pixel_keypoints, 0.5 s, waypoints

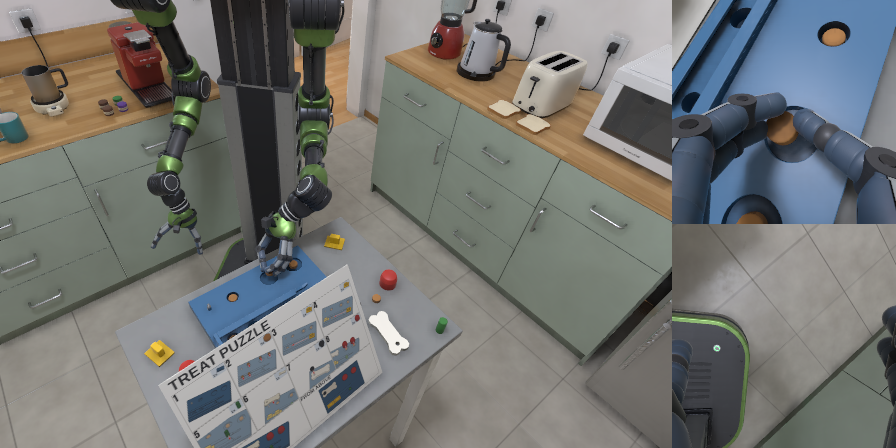R -534 77 1448, -30 84 45, -94 -19 -28, 126, tips 0 -75 146, 12 74 147, -12 74 147. L -180 118 1151, -28 96 -5, -83 -22 52, 10, tips 0 15 145, 12 -7 144, -12 -17 147. Base. Camera 1826, 4 -70 -71

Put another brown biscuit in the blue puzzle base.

R347487500i500500500m500500500 L444501501429564499434566504t500499500i500496502m500506498 B500500500
